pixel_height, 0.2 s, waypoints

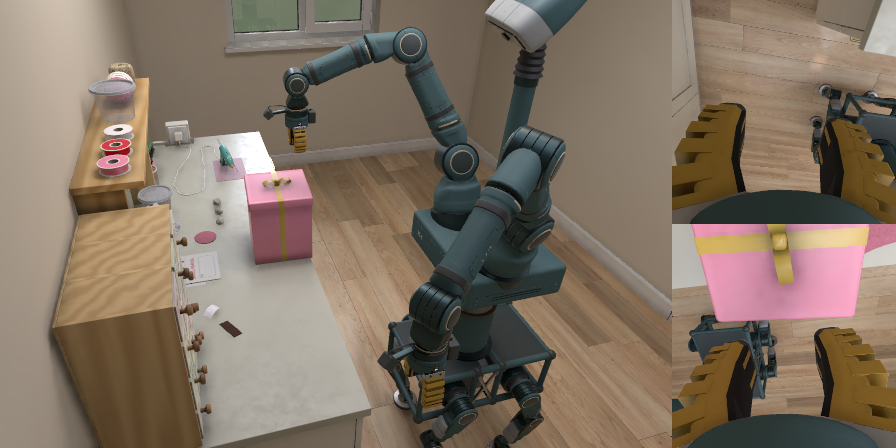R -109 668 1446, 0 100 -3, -33 2 95, 43. L 176 781 632, 0 100 0, -28 0 96, 52. Camera 1038, 1 55 83, 100 -2 0

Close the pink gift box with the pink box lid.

R297143372500500499498 L421383257500500500499
